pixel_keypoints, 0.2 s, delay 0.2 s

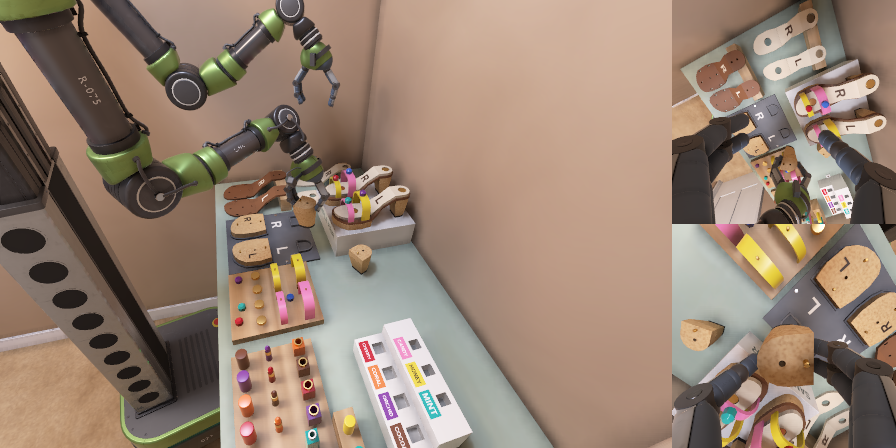R -83 -58 908, -6 76 64, -93 -28 25, 50, tips 0 -33 145, 12 35 147, -12 34 146. L -60 -375 951, -5 76 64, 97 18 -15, 74, tips 0 46 145, 12 -45 147, -12 -45 147. Base. Camera 1539, 5 -76 -64

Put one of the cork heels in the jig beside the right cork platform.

R459392598468442604451444576t500522494i500481496m500482496 L480248500495316499462310500t500500500i500500500m500500500 B500500500
